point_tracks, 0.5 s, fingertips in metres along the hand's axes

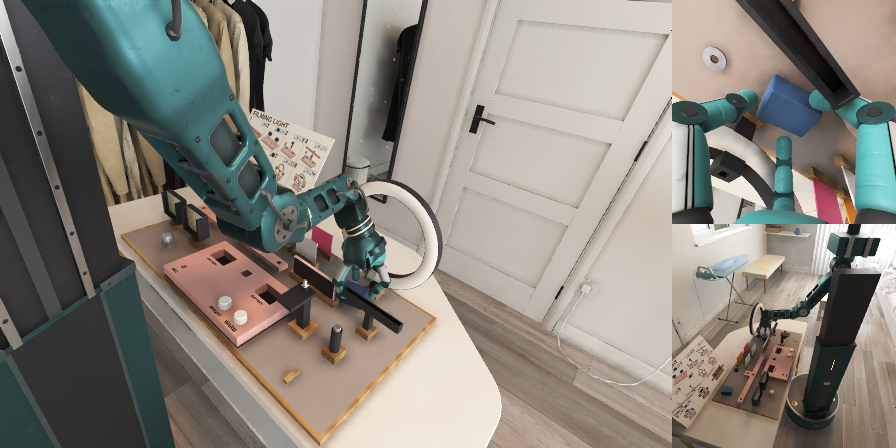R 51 148 818, -8 82 57, -89 -31 33, 57, tips 0 -37 152, 32 18 152, -32 19 152. Base. Camera 595, 11 -85 -51
0: (363.0, 245.8, 0.750)
1: (372.0, 292.1, 0.806)
2: (341.9, 279.9, 0.831)
3 thumb: (0.000, -0.037, 0.152)
4 index: (0.032, 0.018, 0.152)
5 middle: (-0.032, 0.019, 0.152)
base: (0.000, 0.000, 0.000)

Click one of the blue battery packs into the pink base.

0: (362.6, 248.6, 0.755)
1: (368.6, 293.3, 0.812)
2: (344.2, 283.5, 0.833)
3 thumb: (0.000, -0.029, 0.152)
4 index: (0.025, 0.015, 0.152)
5 middle: (-0.025, 0.015, 0.152)
